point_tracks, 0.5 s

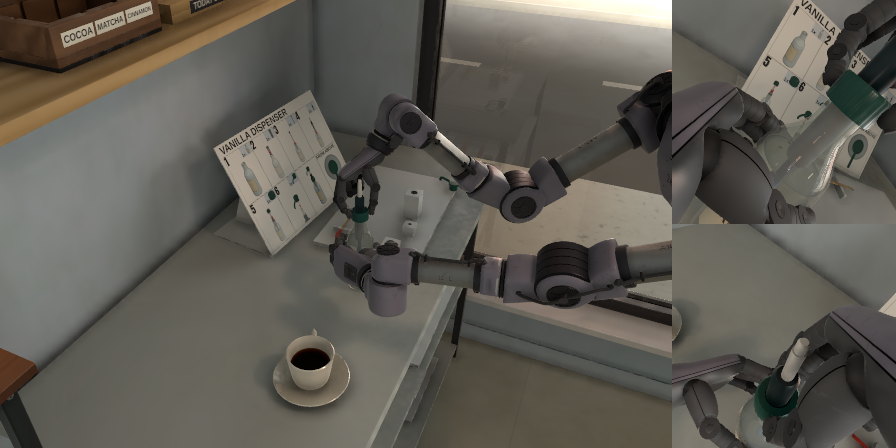R 52 -29 1293, 14 96 25, -99 11 10, 29, tips 12 25 124, 23 70 125, 5 69 125, -12 41 57, -27 39 53. L 55 45 1346, 28 -31 91, 96 16 -24, 55, tips 15 -11 124, 24 -81 125, 5 -82 125, -14 -84 122, -35 -78 109. Base. Camera 1694, 0 -82 -57
0: (351.9, 154.7, 1.263)
1: (370.4, 208.2, 1.291)
2: (347.8, 210.8, 1.296)
3: (0.012, 0.025, 0.124)
4: (0.023, 0.070, 0.125)
5: (0.005, 0.069, 0.125)
6: (-0.012, 0.041, 0.057)
7: (-0.027, 0.039, 0.053)
10: (345.3, 262.4, 1.237)
11: (375.6, 245.7, 1.337)
12: (343.4, 240.0, 1.355)
13: (0.015, -0.011, 0.124)
14: (0.024, -0.081, 0.125)
15: (0.005, -0.082, 0.125)
16: (-0.014, -0.084, 0.122)
17: (-0.035, -0.078, 0.109)
base: (0.000, 0.000, 0.000)

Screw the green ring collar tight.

0: (358.1, 154.0, 1.266)
1: (366.7, 209.8, 1.287)
2: (352.0, 209.1, 1.299)
3: (0.022, 0.062, 0.108)
4: (0.020, 0.050, 0.119)
5: (0.005, 0.050, 0.117)
6: (-0.012, 0.042, 0.056)
7: (-0.027, 0.040, 0.051)
10: (345.4, 262.6, 1.236)
11: (372.5, 245.2, 1.338)
12: (346.6, 240.6, 1.353)
13: (0.018, -0.052, 0.113)
14: (0.023, -0.060, 0.122)
15: (0.005, -0.069, 0.122)
16: (-0.014, -0.078, 0.121)
17: (-0.036, -0.074, 0.109)
